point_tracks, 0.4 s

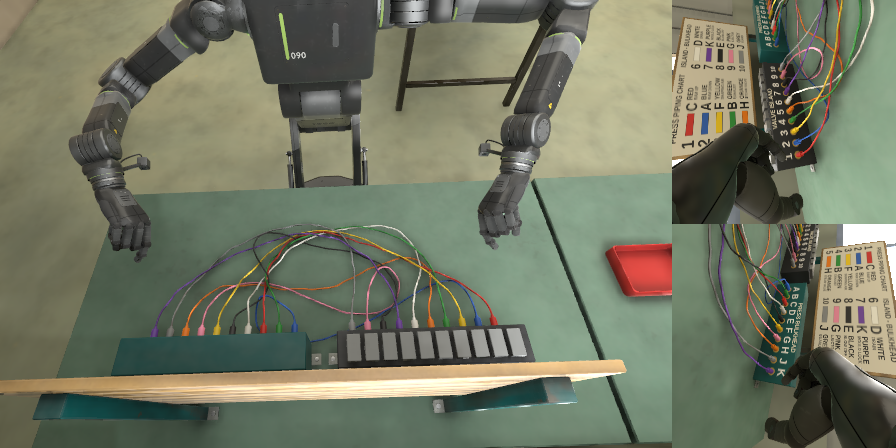R -454 59 745, -30 91 28, 89 38 -27, 30, tips 15 16 124, 15 78 125, 7 44 74, -10 40 65, -22 39 59. L 363 28 735, 38 88 28, 86 -45 26, 29, tips 15 -16 124, 15 -78 125, 6 -43 74, -10 -41 66, -22 -39 60. Base. Camera 809, -3 -50 -87
0: (134.2, 198.7, 0.711)
1: (118.4, 245.4, 0.751)
2: (134.9, 254.6, 0.738)
3: (0.015, 0.016, 0.124)
4: (0.015, 0.078, 0.125)
5: (0.007, 0.044, 0.074)
6: (-0.010, 0.040, 0.065)
7: (-0.022, 0.039, 0.059)
10: (489.6, 185.2, 0.701)
11: (512.0, 230.9, 0.742)
12: (495.2, 241.4, 0.729)
13: (0.015, -0.016, 0.124)
14: (0.015, -0.078, 0.125)
15: (0.006, -0.043, 0.074)
16: (-0.010, -0.041, 0.066)
17: (-0.022, -0.039, 0.060)
base: (0.000, 0.000, 0.000)

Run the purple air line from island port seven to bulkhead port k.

0: (132.8, 191.1, 0.710)
1: (115.6, 236.3, 0.753)
2: (130.6, 246.7, 0.738)
6: (-0.010, 0.040, 0.066)
7: (-0.021, 0.039, 0.059)
10: (501.6, 176.8, 0.702)
11: (524.7, 221.1, 0.744)
12: (509.6, 232.6, 0.730)
17: (-0.021, -0.039, 0.059)
